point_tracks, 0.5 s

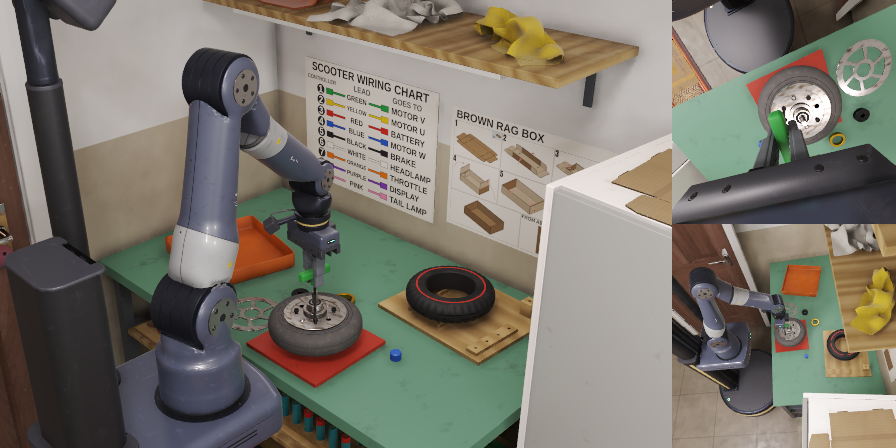R -43 108 1702, 2 89 46, -63 -35 70, 15. Base. Camera 1060, -1 -89 -45
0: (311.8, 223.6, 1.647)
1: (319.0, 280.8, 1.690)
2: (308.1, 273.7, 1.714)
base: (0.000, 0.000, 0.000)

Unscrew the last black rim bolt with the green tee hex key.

0: (311.7, 222.5, 1.646)
1: (311.4, 278.7, 1.693)
2: (315.5, 273.9, 1.709)
